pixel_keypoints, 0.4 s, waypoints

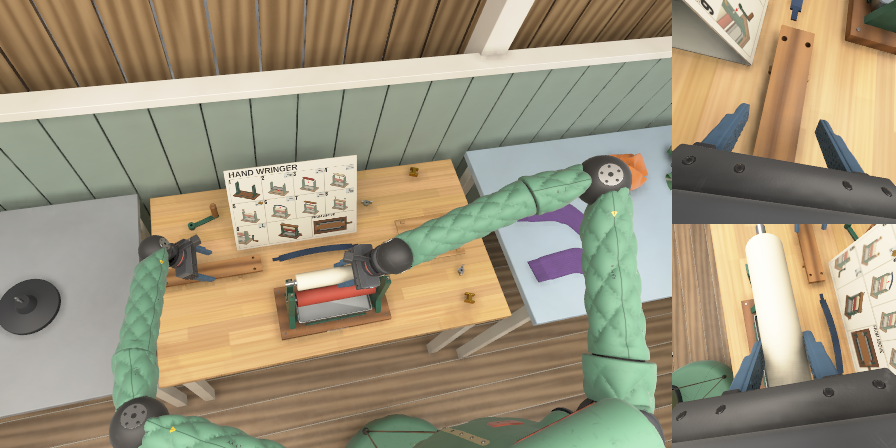R 13 140 1264, -62 30 72, -19 -95 24, 45. L -405 133 1465, 50 28 82, 21 88 -43, 82. Base. Camera 1462, 10 -45 -89

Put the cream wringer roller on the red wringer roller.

R532565524505593524502567521 L345547500374581500371538500
